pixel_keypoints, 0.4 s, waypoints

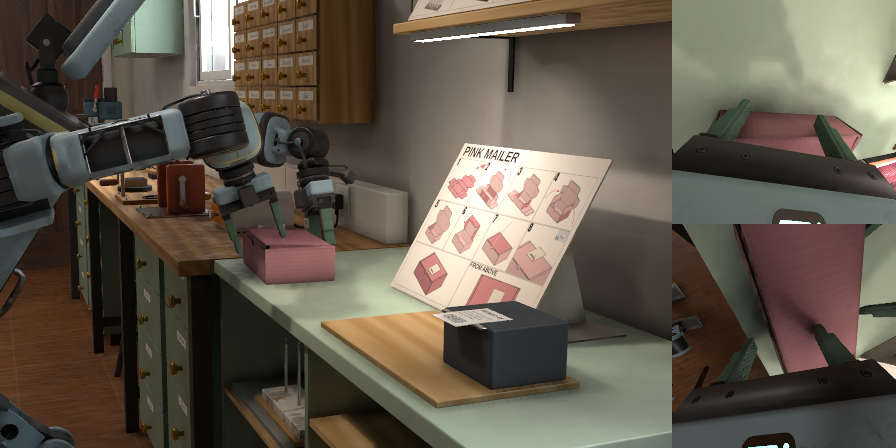R -149 30 1726, 30 93 23, 91 -35 21, 80. L -25 38 1812, 15 98 -9, 25 -13 -96, 90. Base. Camera 362, 0 -99 -15

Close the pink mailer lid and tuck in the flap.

R403444500400542501445517500 L478441500 B500500500
